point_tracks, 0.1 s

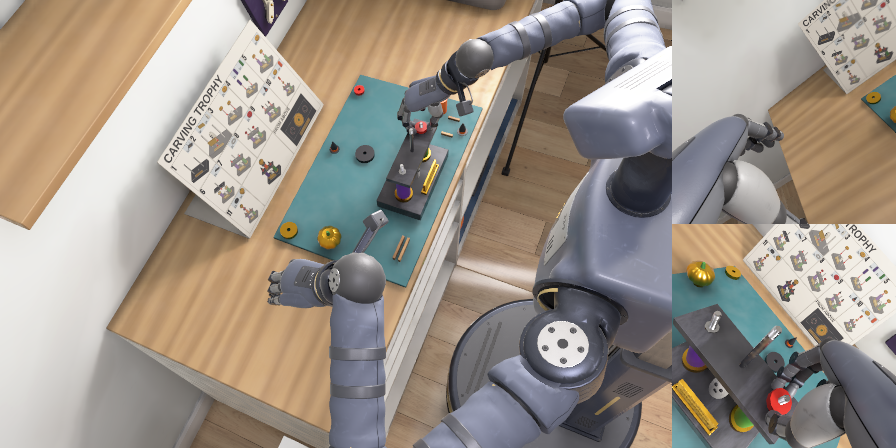R 191 -219 1393, 13 47 87, -99 -1 15, 20, tips 15 30 124, 24 64 125, 6 65 125, -10 41 65, -22 40 59. L -33 115 1024, 14 45 88, 90 32 -30, 96, tips 15 12 123, 21 -106 124, 4 -106 125, -13 -107 122, -28 -104 102. Base. Camera 2114, -13 -45 -88
0: (419.9, 90.2, 1.288)
1: (429.5, 125.3, 1.390)
2: (411.6, 125.5, 1.396)
3: (0.015, 0.030, 0.124)
4: (0.024, 0.064, 0.125)
5: (0.006, 0.065, 0.125)
6: (-0.010, 0.041, 0.065)
7: (-0.022, 0.040, 0.059)
10: (301.6, 264.6, 0.918)
11: (346.8, 305.5, 1.007)
12: (284.2, 280.6, 1.042)
13: (0.015, 0.012, 0.123)
14: (0.021, -0.106, 0.124)
15: (0.004, -0.106, 0.125)
16: (-0.013, -0.107, 0.122)
17: (-0.028, -0.104, 0.102)
base: (0.000, 0.000, 0.000)

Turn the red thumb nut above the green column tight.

0: (419.8, 90.0, 1.288)
1: (425.5, 125.2, 1.391)
2: (415.3, 125.3, 1.394)
3: (0.020, 0.070, 0.103)
4: (0.021, 0.045, 0.117)
5: (0.005, 0.045, 0.115)
6: (-0.010, 0.041, 0.062)
7: (-0.021, 0.041, 0.056)
10: (301.6, 264.5, 0.918)
11: (346.8, 305.4, 1.007)
12: (284.1, 280.5, 1.042)
